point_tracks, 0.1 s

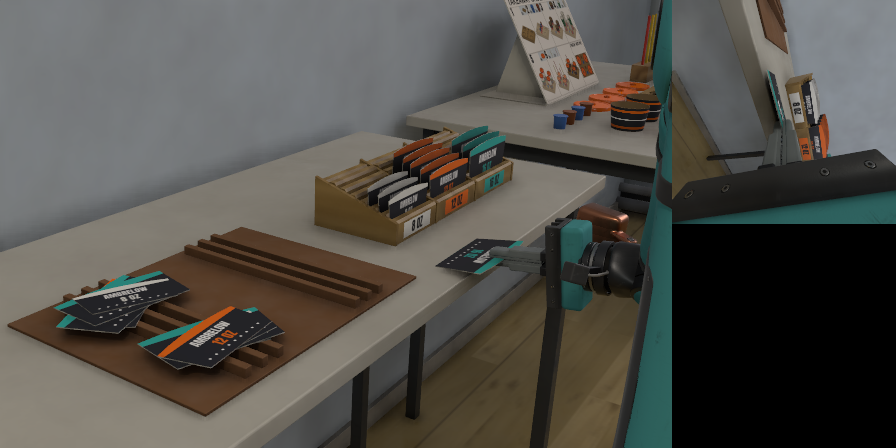R 226 45 1128, -82 -8 56, -9 -96 -27, 0. Camera 430, 2 -94 -34
0: (586.3, 265.4, 1.060)
1: (499.6, 262.4, 1.131)
2: (499.1, 248.6, 1.125)

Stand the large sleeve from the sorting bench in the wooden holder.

0: (586.7, 260.6, 1.058)
1: (499.8, 258.0, 1.128)
2: (499.3, 244.1, 1.123)
